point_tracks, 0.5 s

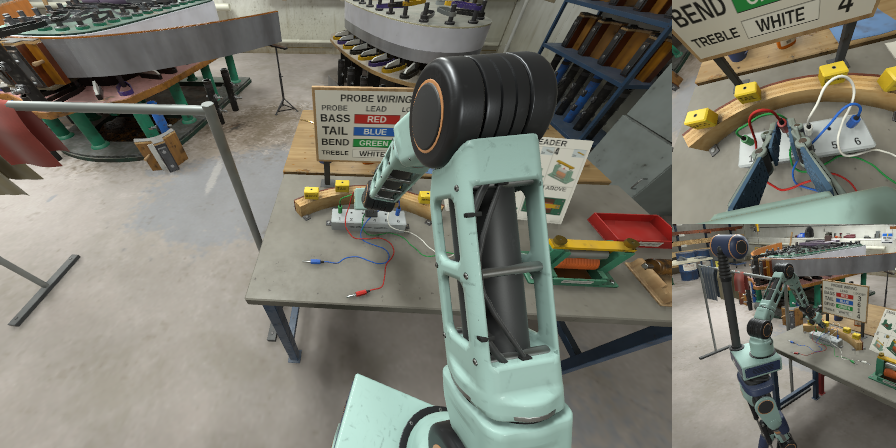R 99 -77 858, -1 -5 100, 100 -1 1, 15. Base. Camera 710, 0 -67 -74
0: (368.9, 198.9, 0.738)
1: (358.9, 200.7, 0.857)
2: (368.9, 200.6, 0.858)
base: (0.000, 0.000, 0.000)

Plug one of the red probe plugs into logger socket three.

0: (368.6, 200.0, 0.742)
1: (360.8, 201.7, 0.862)
2: (366.6, 201.6, 0.862)
